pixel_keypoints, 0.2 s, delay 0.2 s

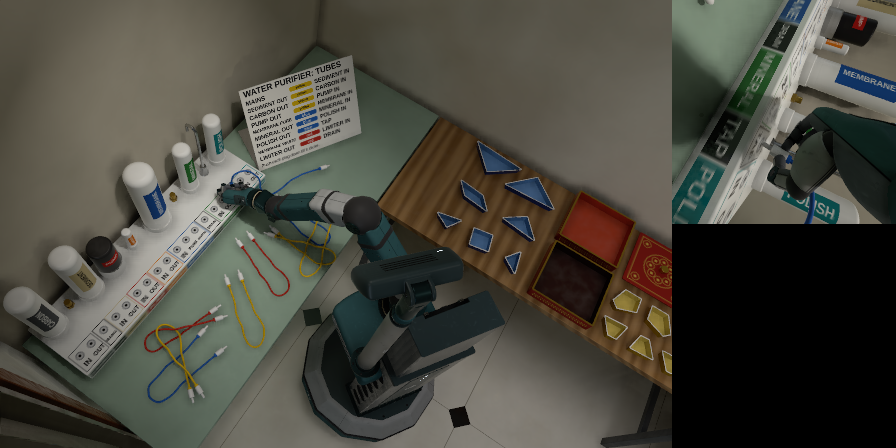R -351 -134 1711, -32 -58 75, -95 21 -24, 3, tips 20 33 107, 18 57 108, 6 45 63. Base. Camera 1580, 11 -45 -89

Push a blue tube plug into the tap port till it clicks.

R399466503395436502392437503t502516492i504484488m500500501 B500500500
